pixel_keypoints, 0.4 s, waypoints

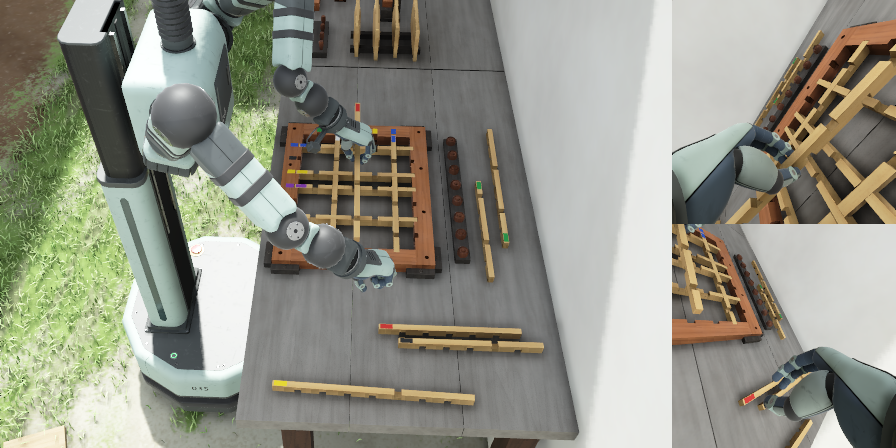R 64 109 1240, 0 64 77, 92 -30 25, 17, tips 12 24 105, 20 54 106, 5 54 106, -9 34 56. L 48 -149 1536, 1 55 84, -100 1 0, 7, tips 12 -30 104, 20 -50 105, 5 -50 105, -8 -36 47. Base. Camera 1160, 1 -65 -76

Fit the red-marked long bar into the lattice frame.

R537528500526592500541584499t500501499i500500500m500500500r500500500 L519351496514405496523405496t501483493i498510496m499508496r500500500 B500500500
